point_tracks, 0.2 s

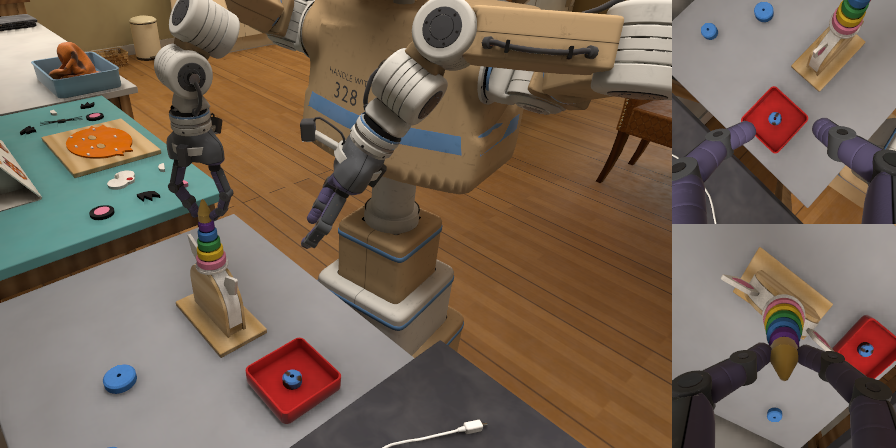R -221 -22 861, -1 83 55, 96 17 -23, 17, tips 0 -17 146, 0 16 146. L -33 4 718, -51 70 51, 8 -55 83, 43, tips 0 30 146, 0 -30 146. Base. Camera 704, 1 -84 -55
0: (193.5, 144.3, 0.795)
1: (193.7, 208.3, 0.866)
2: (213.4, 211.8, 0.857)
3: (0.000, -0.017, 0.146)
4: (0.000, 0.016, 0.146)
10: (356.3, 161.1, 0.657)
11: (313.8, 213.9, 0.745)
12: (308.3, 239.0, 0.692)
13: (0.000, 0.030, 0.146)
14: (0.000, -0.030, 0.146)
base: (0.000, 0.000, 0.000)

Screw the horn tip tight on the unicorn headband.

0: (193.3, 144.4, 0.795)
1: (199.8, 207.6, 0.868)
2: (207.1, 212.6, 0.855)
3: (0.000, -0.004, 0.140)
4: (0.000, -0.004, 0.137)
10: (356.4, 160.9, 0.657)
11: (313.9, 213.7, 0.745)
12: (308.4, 238.9, 0.692)
14: (0.000, -0.031, 0.146)
